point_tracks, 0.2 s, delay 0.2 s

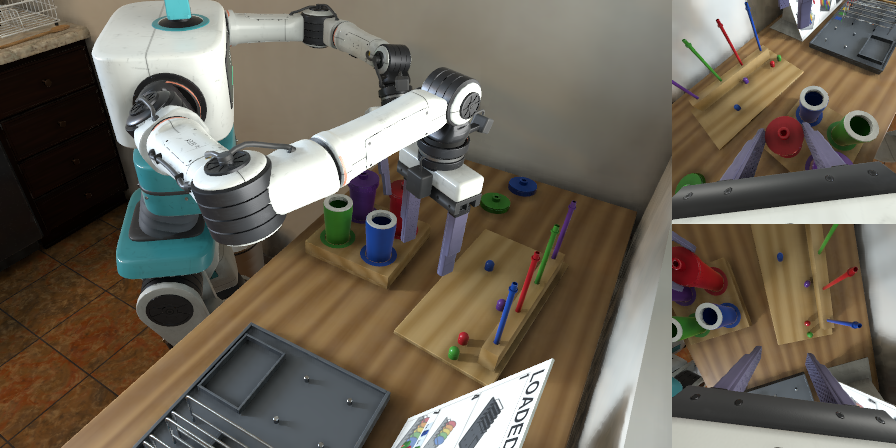R 144 41 806, -1 79 62, 52 53 -67, 81. L 143 -76 1043, 11 99 7, -98 12 -17, 68. Base. Camera 1578, 1 -79 -62
0: (435.2, 185.9, 0.732)
1: (406.0, 231.3, 0.840)
2: (446.8, 267.4, 0.772)
10: (398.4, 127.8, 1.035)
11: (384.2, 188.6, 1.036)
12: (424.8, 183.9, 1.051)
base: (0.000, 0.000, 0.000)

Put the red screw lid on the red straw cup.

0: (435.2, 185.9, 0.731)
1: (405.9, 231.3, 0.840)
2: (446.8, 267.4, 0.772)
10: (398.3, 129.8, 1.037)
11: (380.7, 191.0, 1.037)
12: (427.7, 185.4, 1.054)
